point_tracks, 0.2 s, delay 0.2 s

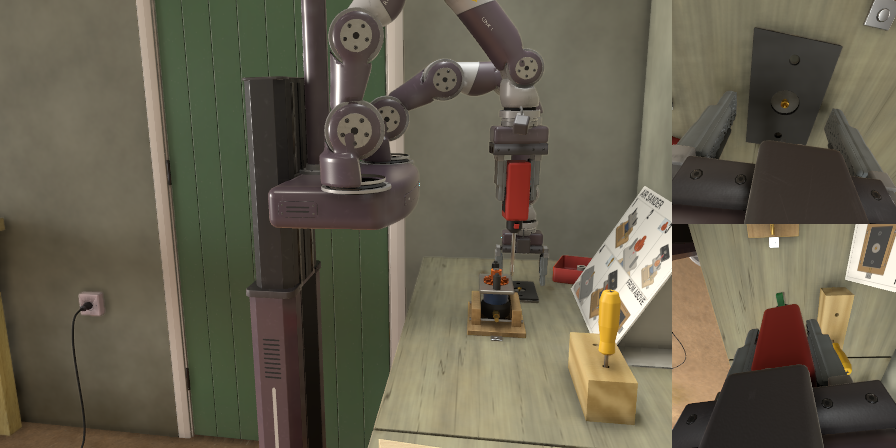R 332 -57 1116, 2 97 22, 100 -1 -7, 46. L 465 138 1525, 3 98 22, -98 -2 21, 94. Base. Camera 518, -3 -98 -22
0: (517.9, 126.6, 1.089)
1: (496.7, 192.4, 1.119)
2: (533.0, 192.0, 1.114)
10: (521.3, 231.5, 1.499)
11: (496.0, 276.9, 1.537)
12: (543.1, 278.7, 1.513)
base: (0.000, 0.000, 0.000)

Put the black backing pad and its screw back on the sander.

0: (517.8, 126.0, 1.089)
1: (499.3, 191.8, 1.118)
2: (530.2, 191.5, 1.114)
10: (520.5, 238.0, 1.502)
11: (495.3, 283.1, 1.541)
12: (542.3, 285.0, 1.516)
